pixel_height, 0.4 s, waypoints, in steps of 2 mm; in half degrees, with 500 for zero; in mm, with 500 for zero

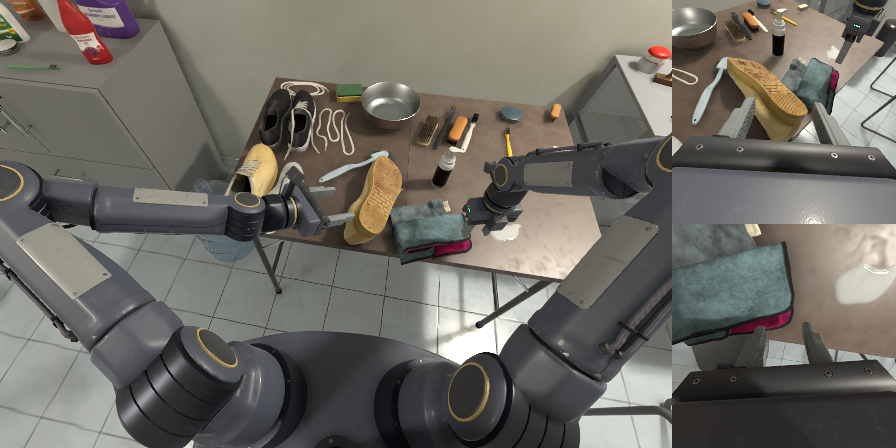R 355 694 403, 0 100 0, 100 0 9, 44. L 6 579 405, 76 47 45, 51 0 -86, 70. Camera 1492, 0 85 52, 100 0 0

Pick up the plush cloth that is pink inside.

R473237394500490500500 L337203457499500500500
